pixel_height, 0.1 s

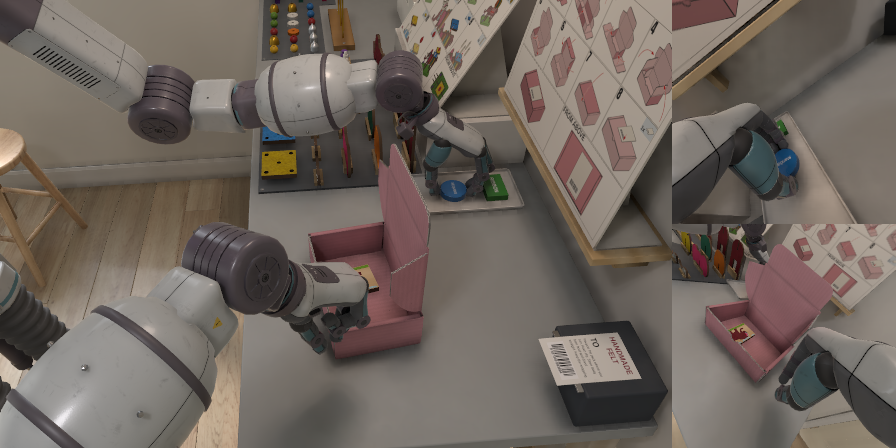R -26 663 503, 0 100 0, 85 0 52, 0, tips 21 45 154, 24 72 155, 8 54 93. L 214 748 927, 0 100 0, -100 0 -2, 51, tips 22 -21 153, 29 -92 155, 6 -94 154. Base. Camera 775, -2 67 74, 100 2 0

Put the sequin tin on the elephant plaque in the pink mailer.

R328336111500500500501t500500500i500500500m500500500 L453186024500500500482t500495500i500505500m500504501 B500500500
